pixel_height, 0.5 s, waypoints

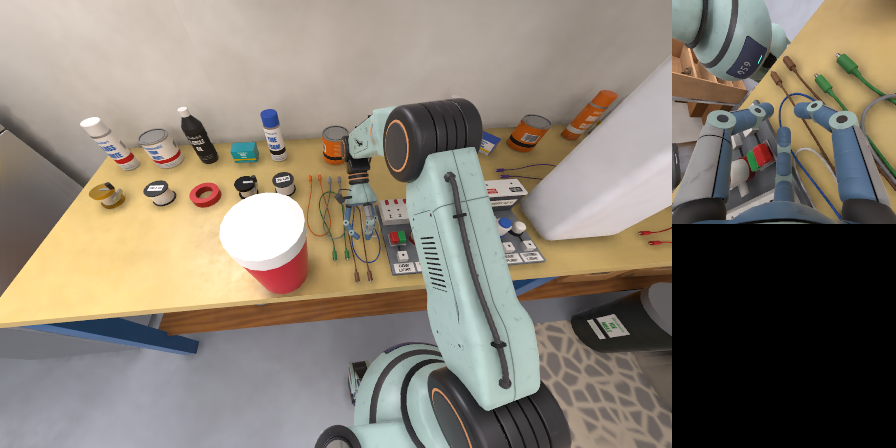R 85 567 361, 12 66 -74, -26 74 62, 28, tips 0 -22 147, 19 11 147, -19 11 147. Base. Head -5 55. Camera 639, 0 82 57, 100 0 0

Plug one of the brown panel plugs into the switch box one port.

R367247055494524485499i500500500m500500500 B500500500
